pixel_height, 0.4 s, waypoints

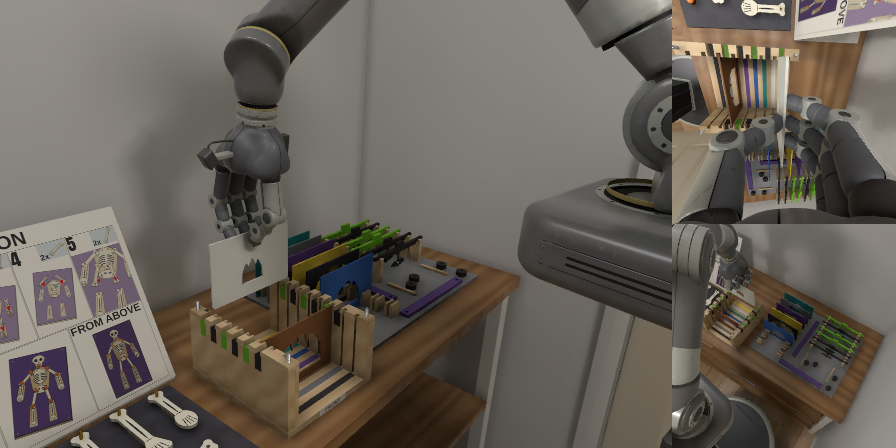R -127 315 812, -8 99 7, -75 -11 65, 0, tips 0 -12 175, 30 9 178, 0 9 177, -30 9 177. Base. Camera 559, 1 35 94, 100 -4 0

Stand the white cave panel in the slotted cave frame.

R253232241501501501500t500513494i500493497m500493497r500494497 B500500500
